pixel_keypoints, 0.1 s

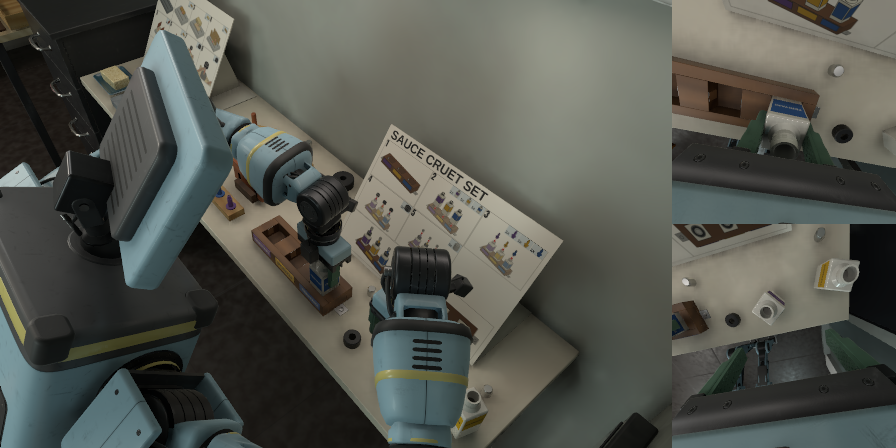R 104 205 798, -2 67 74, 63 58 -51, 110. L -24 100 1030, 0 68 74, 63 57 -52, 46. Base. Camera 897, 1 -68 -73

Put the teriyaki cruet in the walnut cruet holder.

R573628500 L487513497500589493475551501 B500500500
